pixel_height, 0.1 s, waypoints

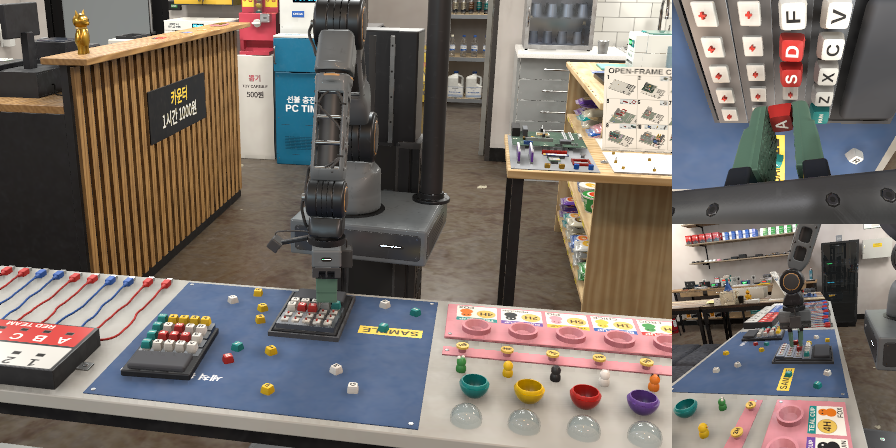R -15 589 1359, 0 100 -1, 0 1 100, 17. Base. Camera 651, 0 31 95, 100 0 0

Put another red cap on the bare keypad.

R327292061501521499497 B500500500
